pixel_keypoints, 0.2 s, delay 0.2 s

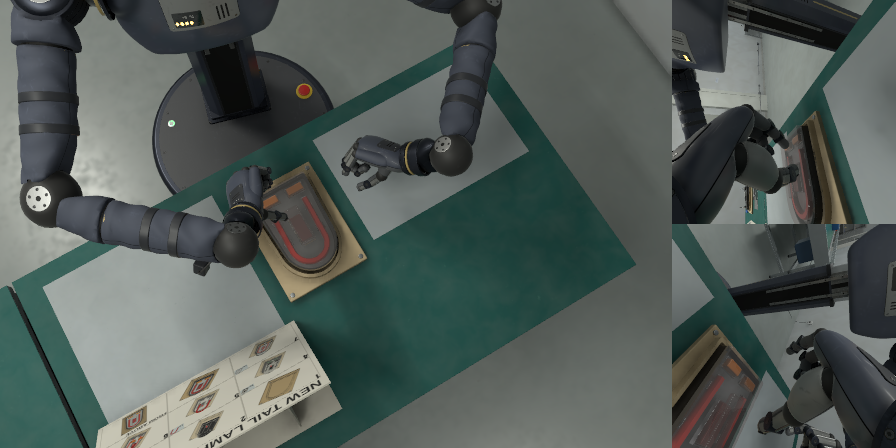R -128 -58 1348, 49 -7 87, -51 -83 22, 64, tips 15 -7 124, 14 100 125, 7 43 74, -10 40 66, -22 39 60. L 36 -89 1384, -49 56 67, 70 71 -8, 12, tips 15 -28 125, 15 -67 126, 7 -43 74, -10 -40 66, -22 -39 59. Base. Camera 1426, 0 -26 -97

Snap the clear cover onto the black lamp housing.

R422496526470521524447462525t500500500i500500500m500500500r500500499l500500499 L551370500523437500513423500t500500500i499500500m500500500r500500500l500500500 B500500500
